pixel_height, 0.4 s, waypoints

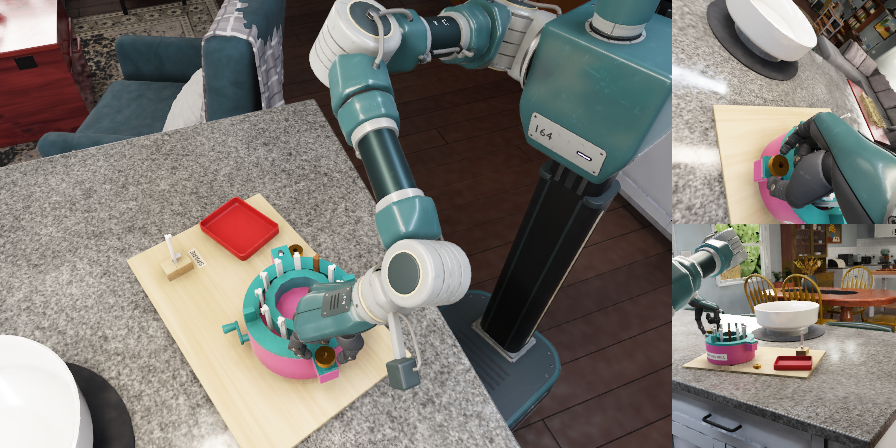R -19 613 308, -2 100 5, -99 -3 10, 19, tips 15 23 124, 15 71 125, 6 43 72, -10 40 63, -22 39 56. Base. Camera 721, 0 75 66, 100 1 0

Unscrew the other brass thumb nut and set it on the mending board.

R324354108500541502501t500500500i500500500m500500502r500500503l501500502 B500500500
